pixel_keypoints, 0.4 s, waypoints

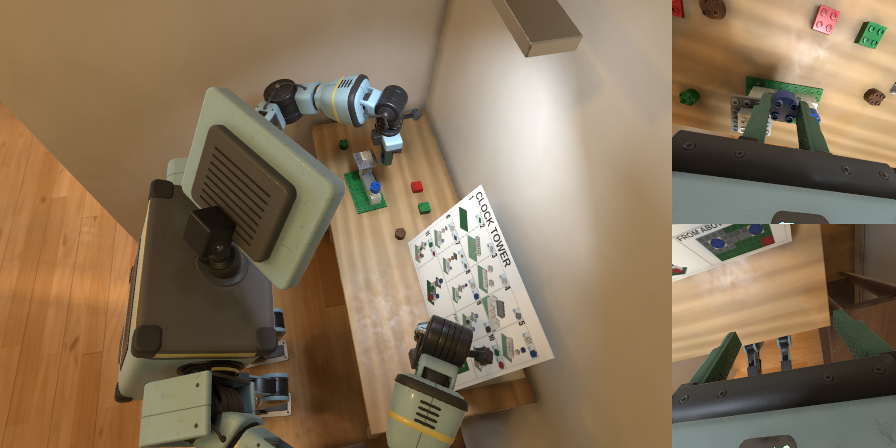R 189 297 875, 3 49 87, 13 86 -49, 110. L 148 -199 1232, 4 49 87, 21 85 -49, 30. Base. Camera 1116, -3 -50 -87

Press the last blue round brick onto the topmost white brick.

R599690500 L532340502531387507529379496 B500500500
